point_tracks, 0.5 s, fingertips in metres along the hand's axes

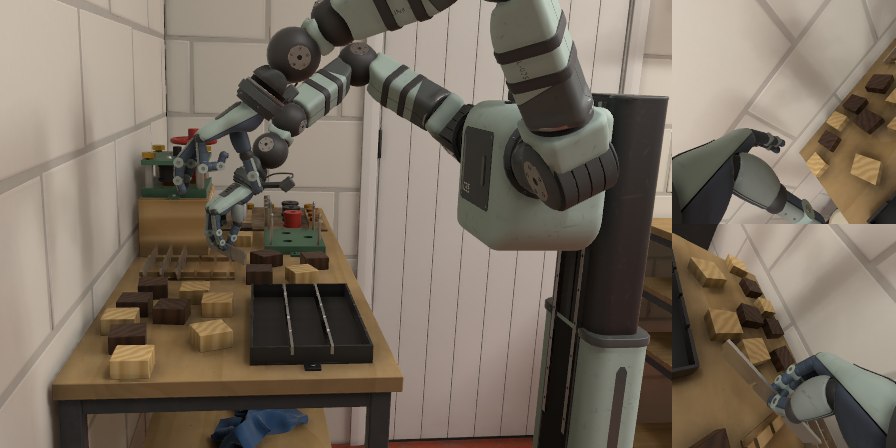R -213 38 1267, -5 98 21, -86 7 -51, 0, tips 13 33 104, 20 44 105, 6 45 105, -8 36 47. L -158 -52 902, -3 98 22, 99 0 12, 81, tips 13 11 103, 20 -89 104, 6 -89 105, -8 -34 56. Base. Camera 404, 3 -98 -22
0: (224.6, 180.8, 1.242)
1: (228.6, 242.5, 1.272)
2: (218.8, 243.4, 1.262)
3 thumb: (0.013, 0.033, 0.104)
4 index: (0.020, 0.044, 0.105)
5 middle: (0.006, 0.045, 0.105)
6 ring: (-0.008, 0.036, 0.047)
10: (218.4, 94.9, 0.876)
11: (256.4, 185.1, 0.907)
12: (181.4, 184.3, 0.896)
13 thumb: (0.013, 0.011, 0.103)
14 index: (0.020, -0.089, 0.104)
15 middle: (0.006, -0.089, 0.105)
16 ring: (-0.008, -0.034, 0.056)
base: (0.000, 0.000, 0.000)

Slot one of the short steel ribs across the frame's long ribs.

0: (245.2, 186.8, 1.182)
1: (247.7, 251.3, 1.213)
2: (240.0, 253.1, 1.197)
3 thumb: (0.014, 0.044, 0.100)
4 index: (0.019, 0.038, 0.103)
5 middle: (0.005, 0.041, 0.103)
10: (218.4, 94.9, 0.875)
11: (256.3, 185.1, 0.907)
12: (181.3, 184.2, 0.895)
13 thumb: (0.013, 0.010, 0.103)
14 index: (0.019, -0.089, 0.104)
16 ring: (-0.008, -0.033, 0.056)
